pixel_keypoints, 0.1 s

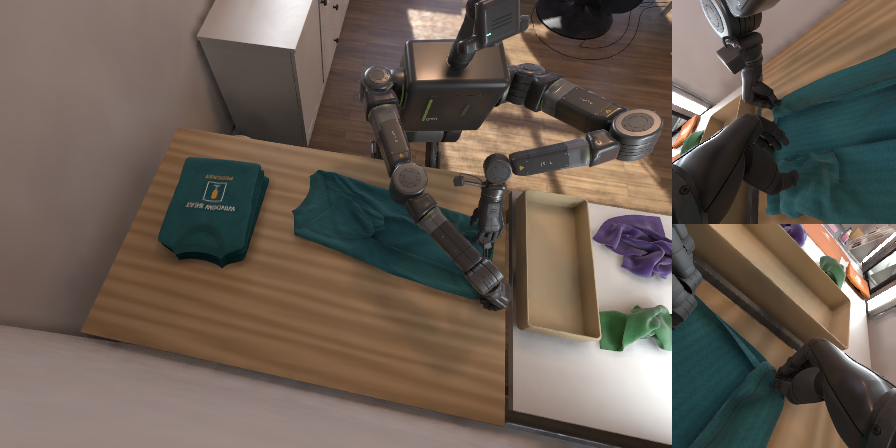R 448 210 1049, -13 38 92, 98 21 5, 0, tips 14 40 124, 22 51 126, 3 49 127, -13 47 121, -27 49 109. L 434 23 1077, 2 40 92, -5 -91 40, 40, tips 15 -19 124, 21 -74 126, 4 -75 125, -13 -75 122, -27 -76 109. Base. Camera 1070, -1 -40 -92

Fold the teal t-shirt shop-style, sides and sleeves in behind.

R667589500t506536480i497479490m502487493r500500500l500500500 L649489515633497515636528511t500500500i500500500m500500500r500500500l500500500 B500500500
